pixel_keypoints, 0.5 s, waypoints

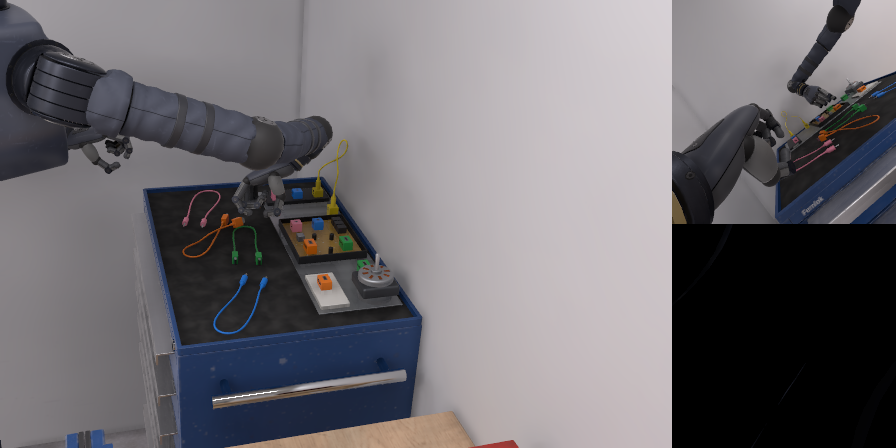R -165 -11 1694, -9 99 -6, -100 -9 2, 11, tips 17 28 106, 18 65 108, 6 44 74, -10 40 66, -22 39 59. L -473 -136 1812, 70 65 29, -71 61 35, 8, tips 17 -30 106, 18 -64 108, 6 -43 74, -10 -40 66, -21 -39 60. Base. Camera 841, 6 -89 -45

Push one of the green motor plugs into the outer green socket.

R423452505427536510413535508t500499500i499500499m500500500r500500501l500500500 L249354500286415501295400499t500500500i500500500m500500500r500500500l500500500 B500500500
